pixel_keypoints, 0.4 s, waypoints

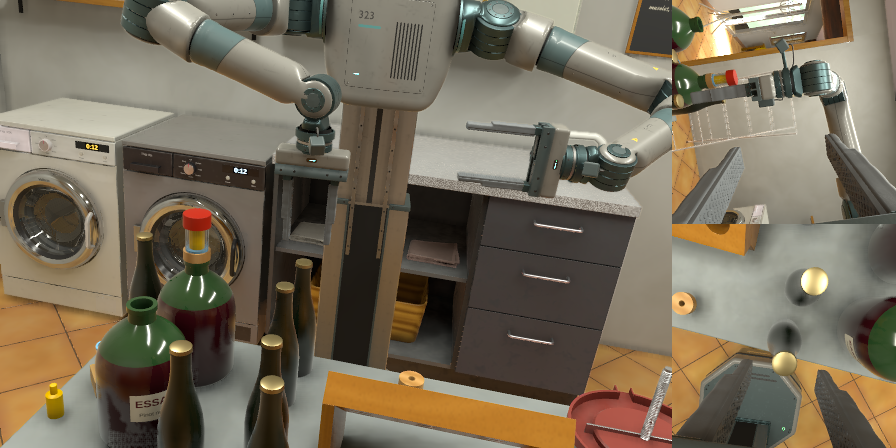R -54 20 1132, -9 92 37, -99 -12 4, 65. L 243 -132 1107, -99 -12 4, 9 -92 -37, 85. Base. Camera 744, 9 -92 -37

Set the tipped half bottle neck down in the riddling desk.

R471502534488591532445583532 L696402500
